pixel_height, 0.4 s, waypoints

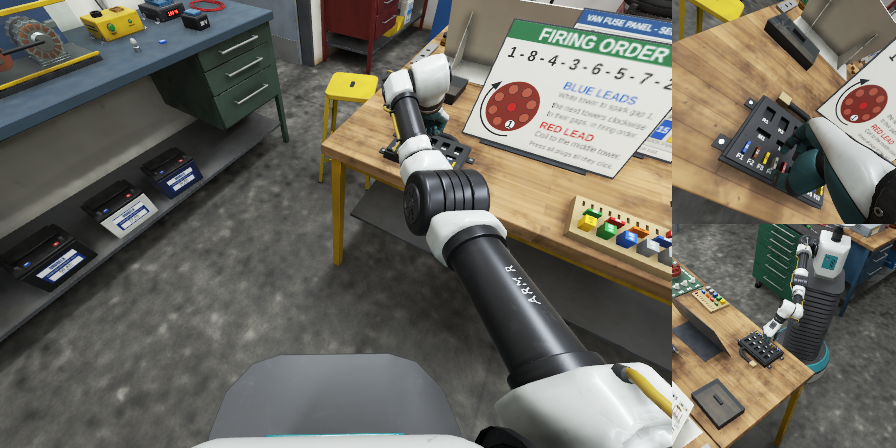R 229 465 620, -6 99 -14, 58 15 80, 15, tips 15 26 124, 15 68 125, 6 43 74, -10 40 66, -21 39 59. Base. Camera 530, 0 81 59, 100 0 0

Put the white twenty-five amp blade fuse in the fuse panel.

R415146051497500501499t500500500i500500500m500500500r500500500l500500499
